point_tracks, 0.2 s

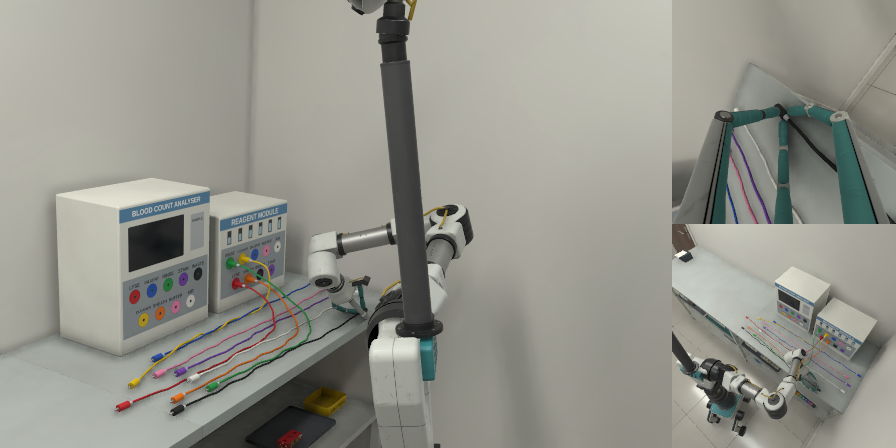R 74 258 2161, 38 46 80, -37 87 -33, 15, tips 0 -14 199, 12 6 199, -13 6 199. Base. Camera 1660, 6 -97 -23
0: (345.2, 294.0, 2.065)
1: (361.9, 304.1, 2.167)
2: (357.8, 314.7, 2.156)
3: (0.000, -0.014, 0.199)
4: (0.012, 0.006, 0.199)
5: (-0.013, 0.006, 0.199)
base: (0.000, 0.000, 0.000)

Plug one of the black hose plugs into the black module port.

0: (345.0, 295.2, 2.066)
1: (361.2, 306.6, 2.166)
2: (358.1, 314.4, 2.158)
3: (0.000, -0.009, 0.199)
4: (0.007, 0.005, 0.199)
5: (-0.008, 0.005, 0.199)
